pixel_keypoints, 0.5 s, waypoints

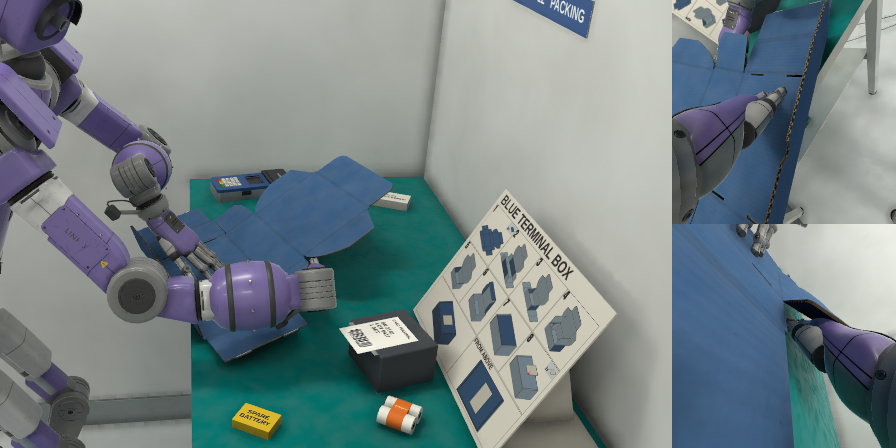R -30 162 1514, 30 58 76, -38 -66 65, 31, tips 54 100 81, 26 142 100, 4 152 104, -18 144 99. L -328 104 1553, -19 80 57, -94 -31 13, 31, tips 56 -104 74, 26 -143 97, 1 -158 96, -18 -144 98. Base. Camera 1646, 6 -89 -45

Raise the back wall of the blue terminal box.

R461567497491628496479598499t498498504i500501499m500501499r500501499 L344516503329579503345588504t500501501i500500500m512510511r500500500 B500500500
